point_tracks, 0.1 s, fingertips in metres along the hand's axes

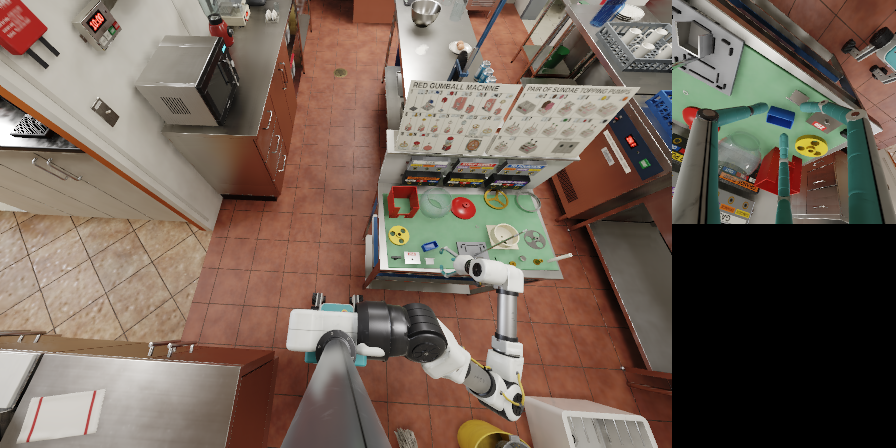R 505 164 1033, 1 2 100, -100 1 1, 56, tips 0 -34 200, 30 17 199, -30 17 199. Base. Camera 2024, -1 -40 -92
0: (458.7, 262.6, 0.913)
1: (452.9, 258.6, 1.033)
2: (436.3, 258.7, 1.033)
3 thumb: (0.000, -0.034, 0.200)
4 index: (0.030, 0.017, 0.199)
5 middle: (-0.030, 0.017, 0.199)
base: (0.000, 0.000, 0.000)

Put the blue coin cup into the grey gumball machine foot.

0: (458.4, 261.5, 0.911)
1: (452.8, 256.8, 1.030)
2: (436.3, 258.9, 1.031)
